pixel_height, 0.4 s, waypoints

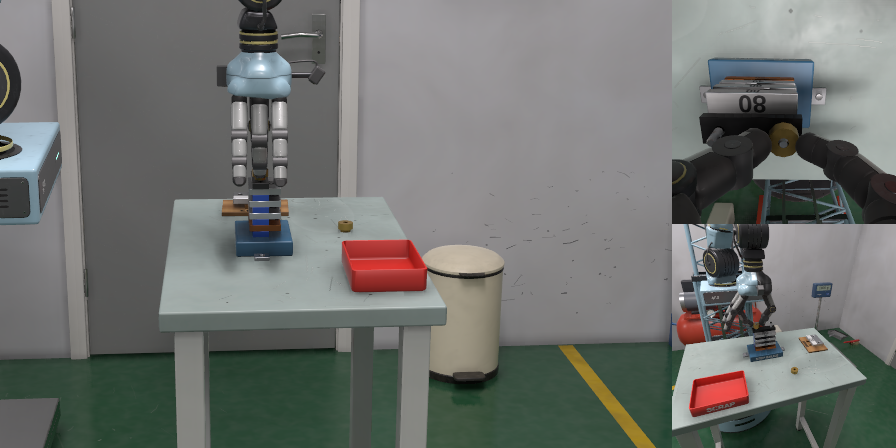R -115 387 1728, 0 100 0, 7 0 -100, 18, tips 0 -22 175, 30 103 173, 0 19 177, -30 108 170. Camera 533, 0 27 96, 100 -1 0

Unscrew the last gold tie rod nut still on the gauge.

R259161146500419500485t500508497i500495503m500486495r500498501
